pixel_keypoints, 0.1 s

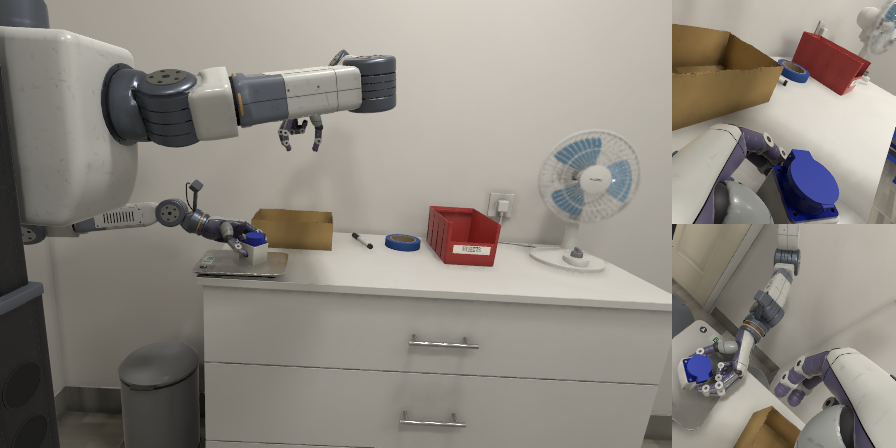R -89 -204 1061, -5 95 30, -99 -1 -13, 54, tips 15 12 124, 24 81 125, 6 81 125, -10 41 66, -22 39 60. L -210 63 1034, 70 64 -33, -55 20 -81, 51, tips 15 -13 124, 24 -80 125, 7 -77 125, -10 -43 56, -22 -41 51. Camera 371, 6 -97 -24

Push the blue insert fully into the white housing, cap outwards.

R466311500478383499453382500t500500500i500500500m500500500r500500499l500500500 L389491500409539506425531494t500489499i500507499m499504499r500500500l501500501
